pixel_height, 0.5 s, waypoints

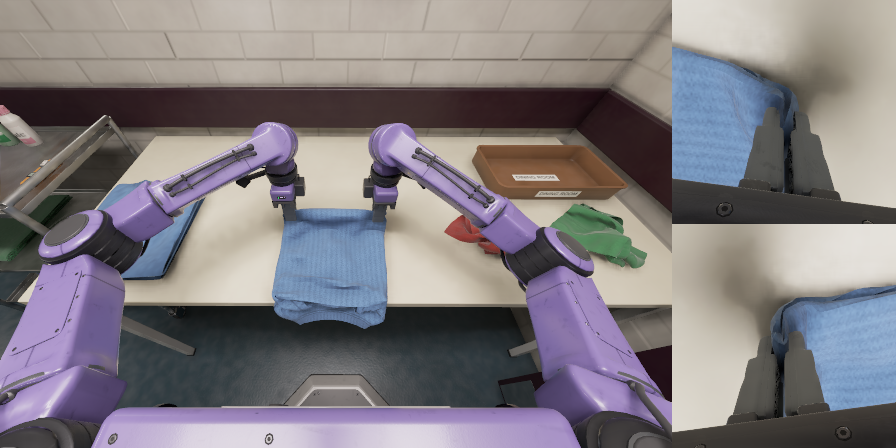R 110 484 412, 0 100 -2, 1 -2 -100, 9. L -119 484 416, 0 100 -2, -1 2 100, 9. Base. Head 0 52. Camera 556, 0 78 62, 100 0 0

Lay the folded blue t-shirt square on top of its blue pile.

R396198243536500500496 L269198243535500500496 B500500500 E500500
